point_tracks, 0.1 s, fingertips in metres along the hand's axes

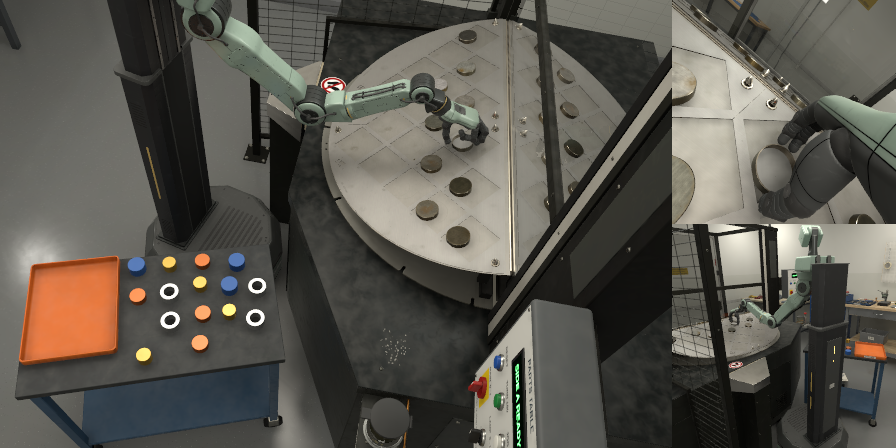R 407 -273 1839, 14 60 78, 99 -2 -16, 71, tips 20 9 149, 31 99 150, 8 99 150, -13 49 80. Base. Camera 2292, 9 -58 -81
0: (463.2, 109.4, 1.745)
1: (447.5, 138.5, 1.846)
2: (476.5, 137.2, 1.832)
3 thumb: (0.020, 0.009, 0.149)
4 index: (0.031, 0.099, 0.150)
5 middle: (0.008, 0.099, 0.150)
6 ring: (-0.013, 0.049, 0.080)
base: (0.000, 0.000, 0.000)

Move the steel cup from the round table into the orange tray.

0: (462.8, 110.4, 1.748)
1: (448.4, 139.4, 1.849)
2: (474.9, 138.1, 1.836)
3 thumb: (0.020, 0.013, 0.149)
4 index: (0.031, 0.094, 0.150)
5 middle: (0.008, 0.094, 0.150)
